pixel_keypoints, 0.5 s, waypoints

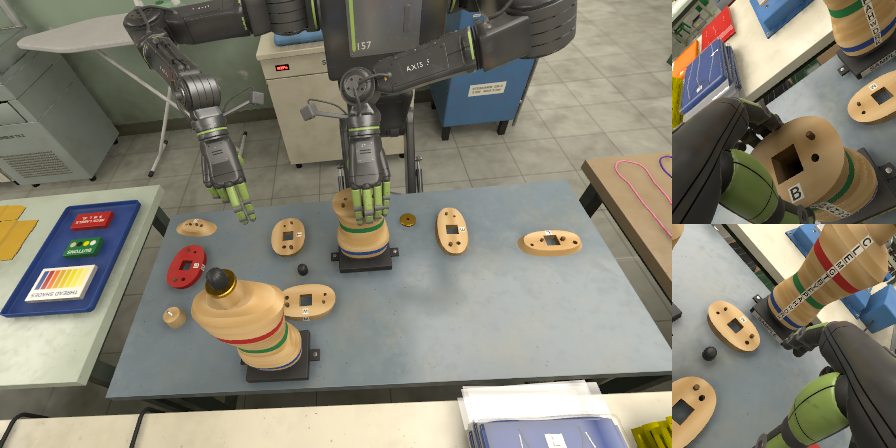R -199 -57 733, 10 60 79, 27 75 -60, 96, tips 16 -13 123, 24 106 124, 6 107 125, -10 40 66, -21 39 60. L 53 -46 707, 9 63 77, -3 -78 63, 78, tips 14 -1 125, 21 -95 126, 4 -94 125, -13 -91 122, -28 -93 108. Base. Camera 738, -11 -61 -78

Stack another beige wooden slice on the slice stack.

R389398500t500499500i500501500m500501500r500500500l500500500 L521399498521436506526497490t501511499i500489499m500489500r500486500l500488495 B500500500
